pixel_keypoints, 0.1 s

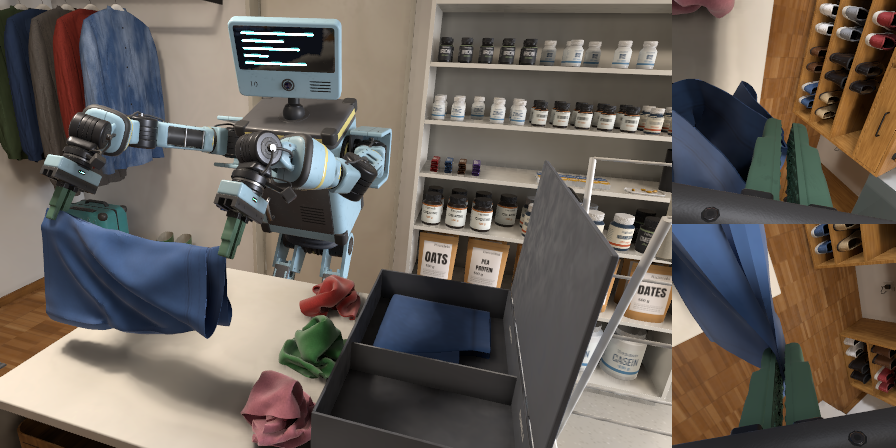R -621 -20 972, -25 94 -22, -28 -29 -91, 4. L -203 51 819, -24 95 -21, -28 -28 -92, 7. Base. Camera 1467, 4 -94 -35

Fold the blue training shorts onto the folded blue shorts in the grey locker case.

R243424509228500512217494506 L410463510389550514395553507
